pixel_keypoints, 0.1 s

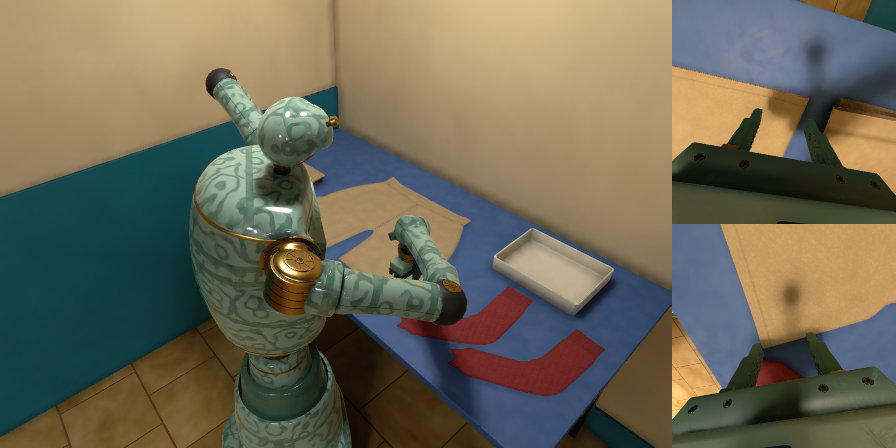R 205 183 1287, 3 80 60, 77 -40 50, 60. L -174 -89 1631, 3 79 61, -64 -45 62, 60. Base. Camera 1778, -4 -80 -61

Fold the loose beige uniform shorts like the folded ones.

R572550504560606504579586504 L449426505
